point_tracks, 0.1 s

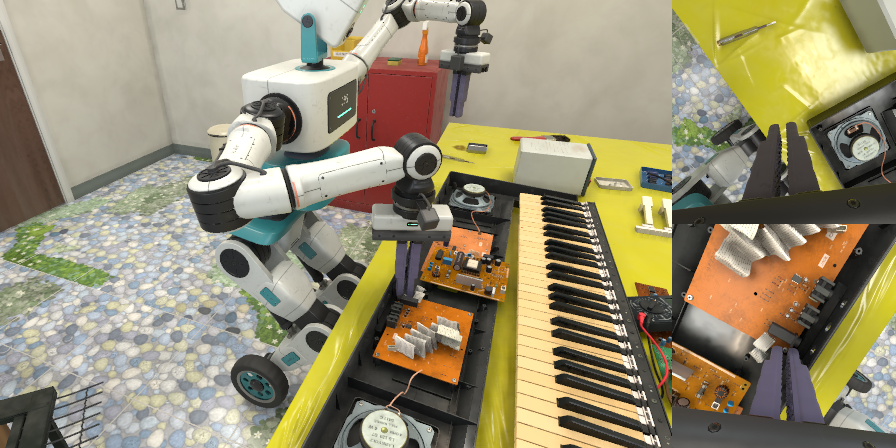R 128 120 754, 1 87 50, -100 -1 5, 6. L 354 -329 1192, 0 87 50, 69 36 -63, 8. Base. Camera 516, 0 -87 -50
0: (408.7, 232.2, 0.694)
1: (410.6, 287.5, 0.754)
2: (396.5, 287.2, 0.755)
10: (461.6, 68.1, 1.132)
11: (459.4, 112.1, 1.183)
12: (451.2, 110.3, 1.200)
base: (0.000, 0.000, 0.000)

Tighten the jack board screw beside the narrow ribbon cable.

0: (409.4, 231.9, 0.695)
1: (411.4, 288.0, 0.752)
2: (397.2, 286.1, 0.757)
10: (461.6, 68.1, 1.132)
11: (459.5, 112.2, 1.183)
12: (451.0, 110.3, 1.201)
